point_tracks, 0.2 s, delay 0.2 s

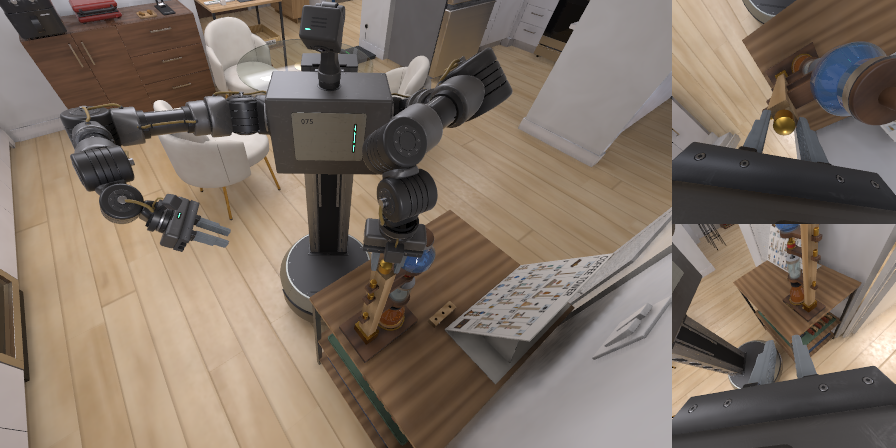R -266 31 715, 79 34 52, 9 77 -63, 24. L 106 88 644, -3 64 76, 99 11 -5, 37. Base. Camera 953, 2 -64 -77
0: (168.0, 218.6, 0.653)
1: (223.8, 228.8, 0.729)
2: (221.1, 243.6, 0.701)
10: (395.1, 228.8, 0.552)
11: (398.2, 265.9, 0.642)
12: (371.4, 262.8, 0.645)
base: (0.000, 0.000, 0.000)

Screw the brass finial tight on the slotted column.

0: (168.0, 218.3, 0.653)
1: (223.7, 228.5, 0.729)
2: (221.0, 243.3, 0.701)
10: (395.5, 228.4, 0.552)
11: (393.0, 270.5, 0.634)
12: (377.3, 257.5, 0.654)
